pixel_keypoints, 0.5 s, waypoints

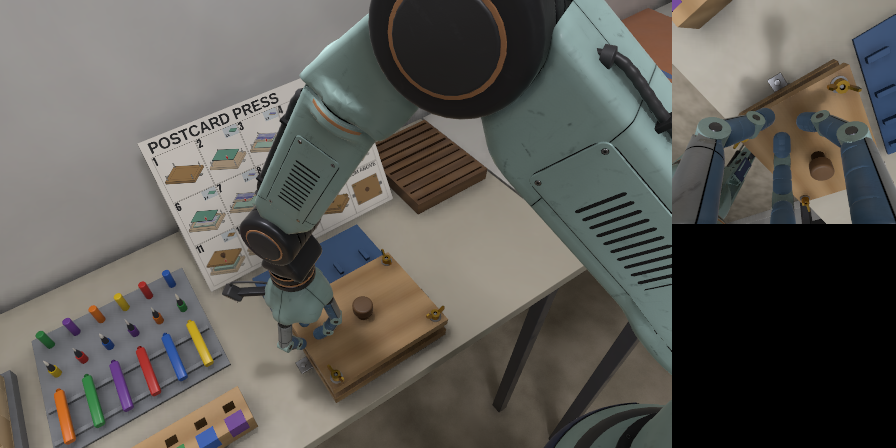R -44 165 773, 8 66 75, 49 -68 55, 21, tips 0 -19 147, 14 15 147, -15 6 146. Base. Camera 1559, -8 -66 -75

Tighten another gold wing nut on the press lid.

R488649435497735435495691448t500500500i501495500m499503501 B500500500
